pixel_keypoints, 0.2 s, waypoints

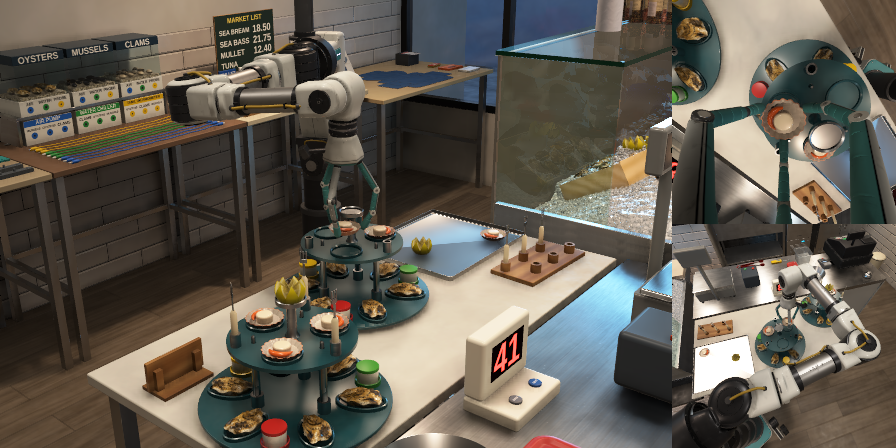R 19 4 1712, 2 93 36, 38 -34 86, 64, tips 0 -39 199, 33 19 199, -33 19 199. Base. Camera 820, -2 -93 -36

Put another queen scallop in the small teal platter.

R508443507502529510515512503t500502500i497499500m504498499 B500500500
